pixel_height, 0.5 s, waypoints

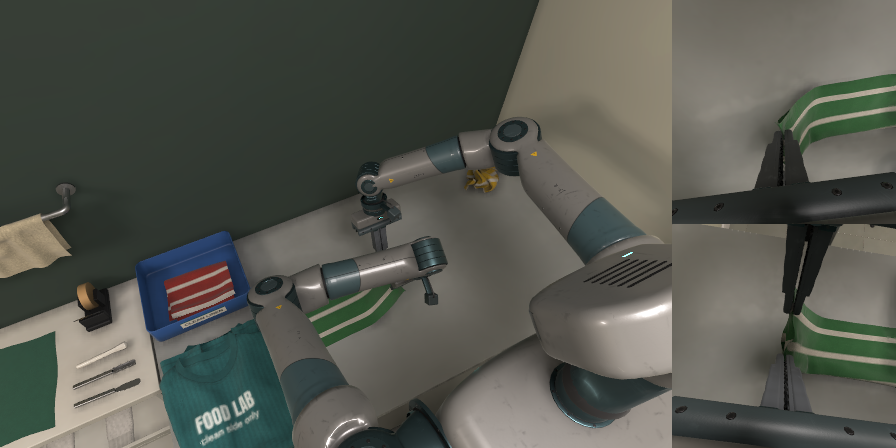R 97 986 634, 14 95 -29, -91 0 -42, 3. L 136 984 547, -14 95 28, -91 0 -42, 4. Base. Camera 1119, -3 79 61, 100 4 0

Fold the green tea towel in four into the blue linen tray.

R375251168501500500497 L392278168499500499496 B500500500
